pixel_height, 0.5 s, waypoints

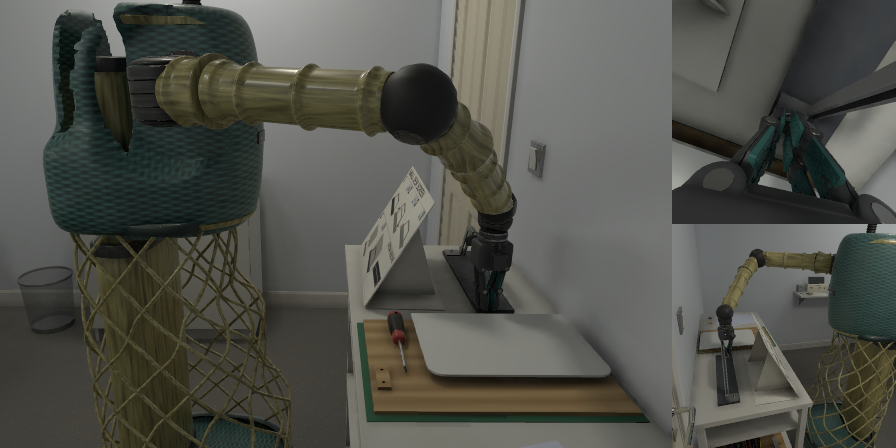R 361 538 1133, 0 100 0, 99 0 14, 10. Base. Camera 568, 0 30 95, 100 -1 0

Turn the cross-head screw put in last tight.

R479298028500603500490
